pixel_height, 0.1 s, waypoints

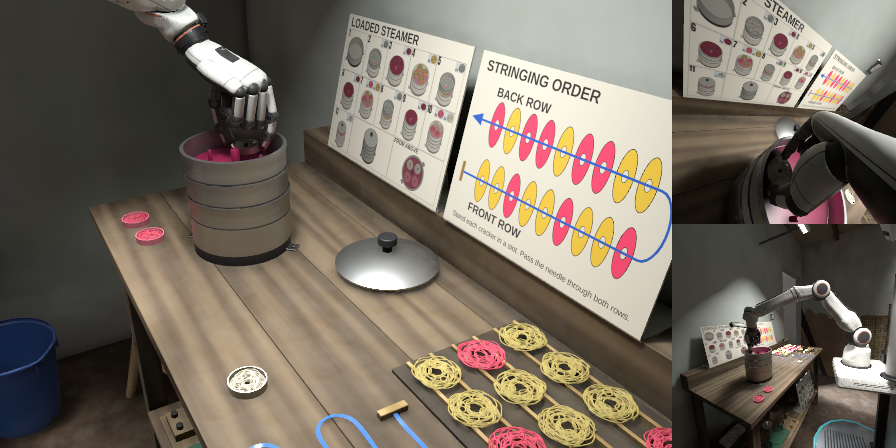R -180 415 1182, 0 100 0, 96 0 -28, 30, tips 21 31 177, 21 102 178, 9 64 89, -14 61 80, -31 59 72. Base. Camera 613, -1 45 89, 100 1 0

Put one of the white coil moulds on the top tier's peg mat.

R245141193500499501484t500510498i501491498m500499500r500500500l501500501 B499499500
